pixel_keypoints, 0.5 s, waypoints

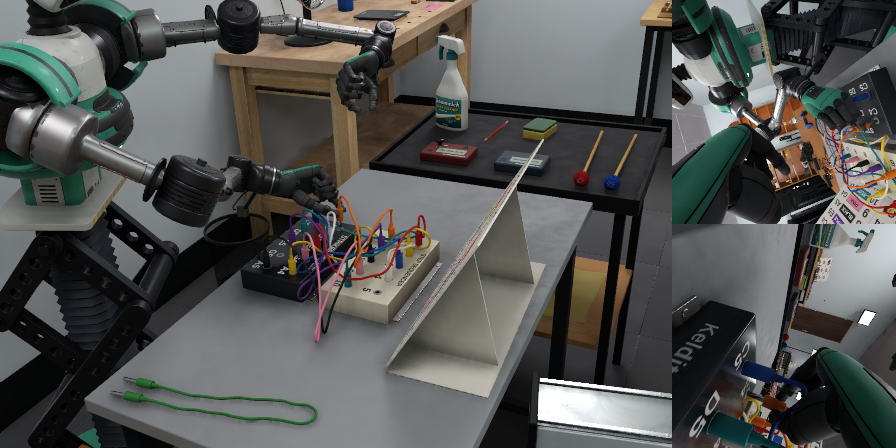R 3 -30 1494, 79 57 -25, 55 -45 71, 2, tips 15 35 125, 16 58 126, 7 45 62, -10 43 56, -22 42 50. L 59 -248 1506, 27 77 -58, 96 -17 21, 8, tips 15 -30 124, 15 -63 125, 6 -43 74, -10 -40 66, -22 -39 59. Base. Camera 1550, -7 -89 -46

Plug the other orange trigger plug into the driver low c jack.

R456436505496485506501480503t501516495i502486495m500500500r500500500l501499501 L511270500534323500518326500t500500500i500500501m500500500r500500499l501499499 B500500500
